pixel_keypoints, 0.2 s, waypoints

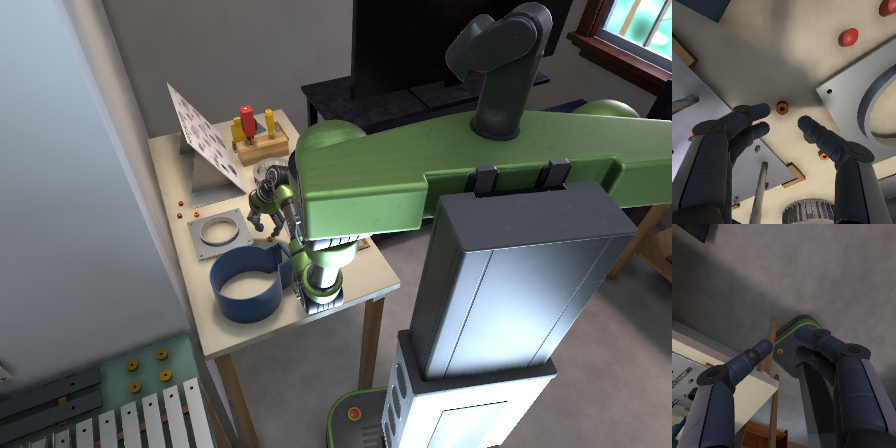R 332 -59 1366, 0 71 71, 90 31 -31, 24, tips 0 -21 146, 12 20 147, -12 20 147. L -219 17 1410, 0 71 71, -96 -19 18, 30, tips 0 24 146, 12 -23 146, -12 -23 146. Base. Camera 1867, 1 -70 -71

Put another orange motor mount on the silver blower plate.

R613425500600468499611472501t500500500i500500500m500500500 L427471511426510510437514511t500500500i500500501m500500501
